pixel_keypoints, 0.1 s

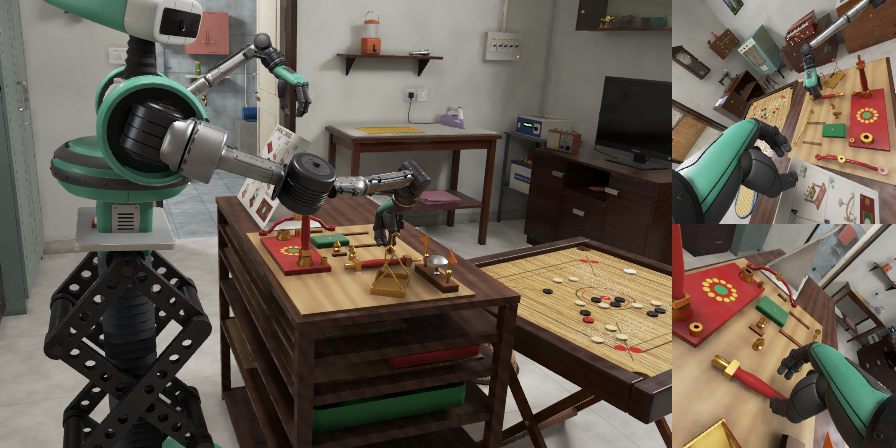R 127 52 1566, -2 96 28, -33 -28 90, 34, tips 15 23 125, 23 71 125, 6 71 125, -10 40 66, -22 39 60. L -126 -329 1820, 3 97 25, -87 -10 48, 28, tips 15 -25 125, 23 -68 125, 7 -68 126, -10 -40 66, -21 -39 60. Base. Camera 563, 3 -96 -29

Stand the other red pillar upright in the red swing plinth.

R551462501552535503545526499t500500500i500500500m500500500r500500500l501500499 L455269500451332499462332501t500500500i500500500m500500500r500500500l500500500 B500500500
